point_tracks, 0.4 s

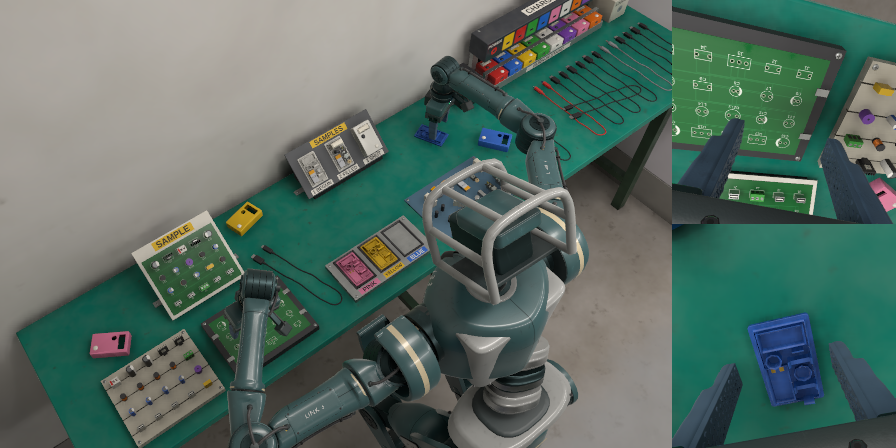R 295 -281 1954, 3 59 81, -49 71 -50, 68. L -195 224 1504, -21 50 84, -79 42 -44, 60. Base. Camera 1474, -3 -59 -81
0: (441.2, 94.6, 1.857)
1: (443.8, 115.7, 1.976)
2: (430.9, 135.4, 1.932)
10: (252.5, 302.5, 1.403)
11: (231.4, 333.1, 1.486)
12: (262.1, 315.4, 1.522)
base: (0.000, 0.000, 0.000)

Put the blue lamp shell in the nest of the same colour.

0: (434.1, 97.9, 1.880)
1: (437.1, 118.7, 1.999)
2: (424.2, 138.2, 1.955)
10: (252.5, 302.6, 1.403)
11: (231.3, 333.2, 1.486)
12: (262.1, 315.5, 1.522)
